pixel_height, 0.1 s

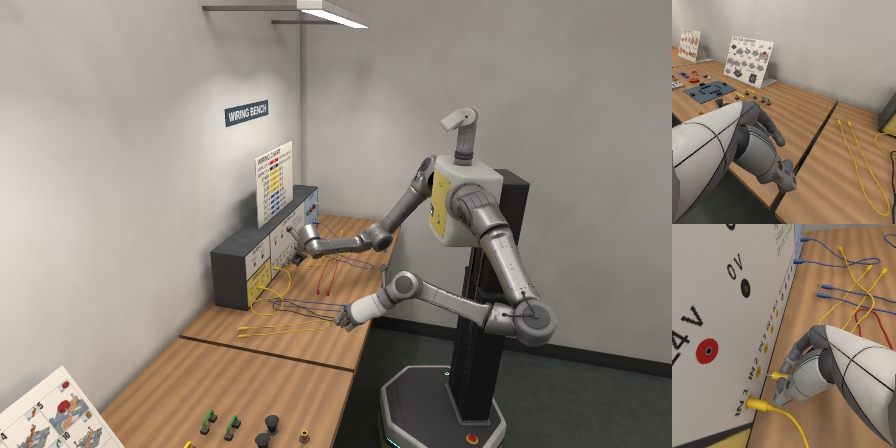R -205 879 1682, -63 77 -10, 29 35 89, 0, tips 18 40 122, 20 61 123, 7 49 68, -11 47 60. L 46 749 1081, -36 80 48, 80 0 60, 12, tips 16 -30 122, 18 -71 123, 6 -47 80, -11 -43 71. Base. Camera 932, 1 37 93, 100 -2 0

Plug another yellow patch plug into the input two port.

R285265054500500500501t502504499i500495498r500500500 L345320184500500500501t500500500i500500500m500500500r500500500 B500500500
